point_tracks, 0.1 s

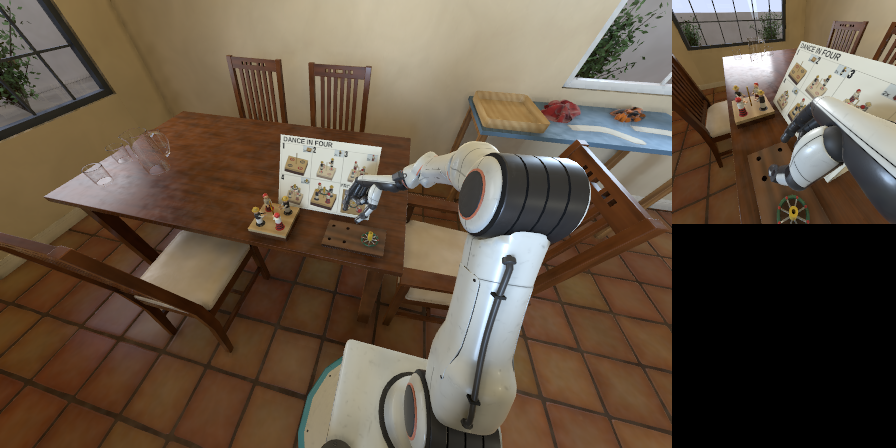R 59 -44 815, -48 78 41, -58 -63 52, 30, tips 21 30 177, 22 101 178, 9 61 104, -14 57 93, -30 56 84. Camera 1487, 0 -65 -76
0: (369.3, 183.0, 0.767)
1: (355.5, 215.1, 0.802)
2: (347.1, 206.8, 0.828)
3: (0.021, 0.030, 0.177)
4: (0.022, 0.101, 0.178)
5: (0.009, 0.061, 0.104)
6: (-0.014, 0.057, 0.093)
7: (-0.030, 0.056, 0.084)

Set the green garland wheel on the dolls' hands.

0: (382.7, 189.1, 0.783)
1: (368.8, 221.0, 0.806)
2: (359.1, 213.2, 0.831)
3: (0.021, 0.031, 0.177)
4: (0.021, 0.102, 0.178)
5: (0.009, 0.062, 0.105)
6: (-0.014, 0.057, 0.094)
